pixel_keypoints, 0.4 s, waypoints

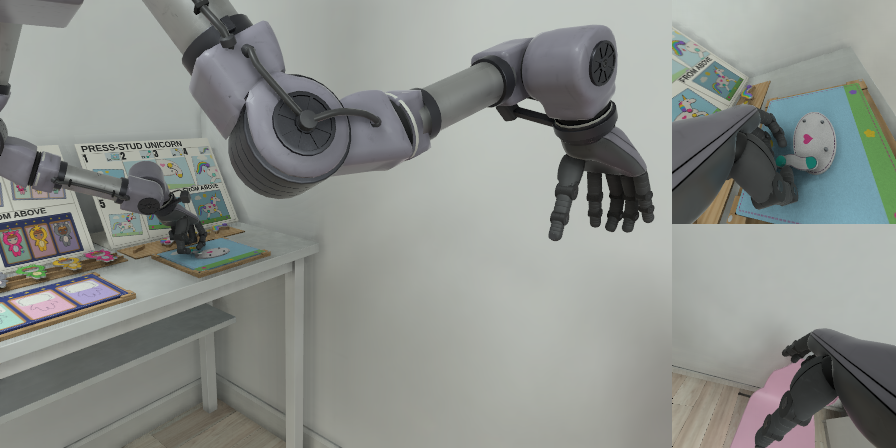R 325 2 608, -2 97 25, 83 -12 54, 96, tips 15 -12 123, 26 105 124, 5 106 125, -16 106 122, -40 102 103. L -361 73 1156, 15 98 16, -19 19 -96, 15, tips 15 -25 108, 23 -68 110, 5 -43 74, -11 -40 66, -27 -38 59. Base. Camera 1143, 2 -97 -25

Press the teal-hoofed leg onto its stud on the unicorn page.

R757364500t500500500 L347472500355543503359539497t500495500i499506500m500500500r500500500l500500500 B500500500
